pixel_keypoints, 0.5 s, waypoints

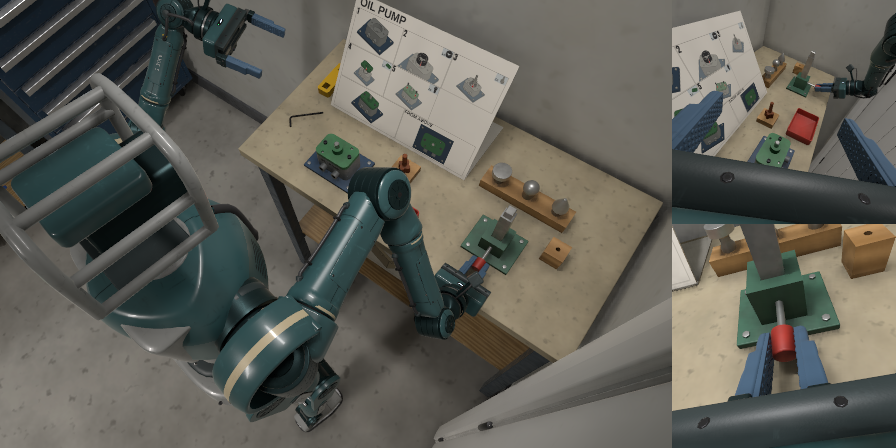R 314 92 1100, 59 -47 66, 78 53 -33, 20. L -142 -360 1036, 92 39 2, -35 85 -40, 110. Base. Camera 1100, -9 -42 -90

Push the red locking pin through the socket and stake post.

R627585511645538507653545513 L379207500 B500500500
